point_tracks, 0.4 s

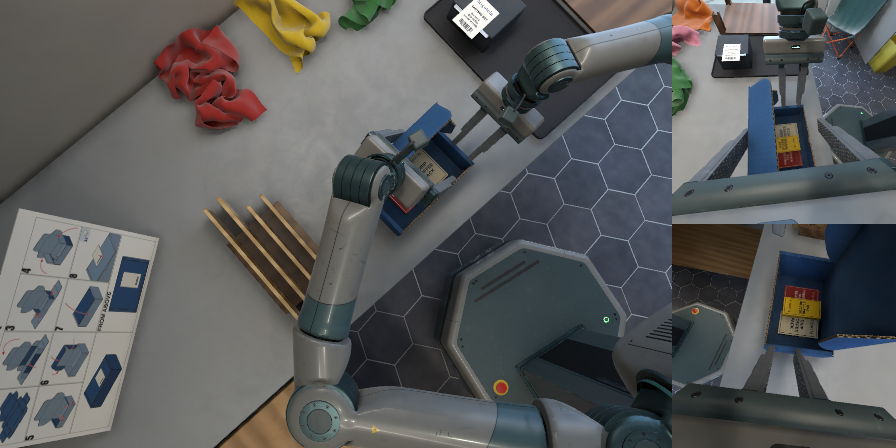R 277 -164 1048, -32 38 87, -69 -72 7, 36. L 164 -123 933, 49 -24 84, 69 70 -20, 122. Base. Camera 1858, 0 -10 -99
0: (499.7, 113.1, 0.944)
1: (474.7, 155.0, 1.046)
2: (456.2, 136.3, 1.050)
10: (397.4, 167.3, 0.833)
11: (449.4, 183.4, 0.919)
12: (395.0, 133.1, 0.947)
base: (0.000, 0.000, 0.000)

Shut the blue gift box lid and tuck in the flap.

0: (496.7, 117.7, 0.960)
1: (473.5, 157.6, 1.065)
2: (455.2, 139.1, 1.068)
10: (412.3, 183.8, 0.847)
11: (454.2, 189.7, 0.933)
12: (423.3, 162.3, 0.956)
